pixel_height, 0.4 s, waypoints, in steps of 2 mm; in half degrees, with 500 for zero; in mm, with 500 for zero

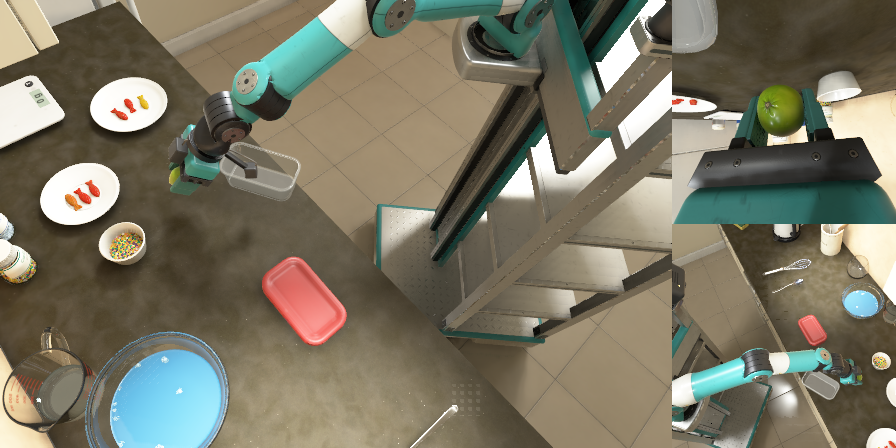R -242 699 475, -57 82 -11, 22 2 -98, 41. Camera 1696, 7 87 48, 100 -8 0

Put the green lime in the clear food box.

R202166503505465493491
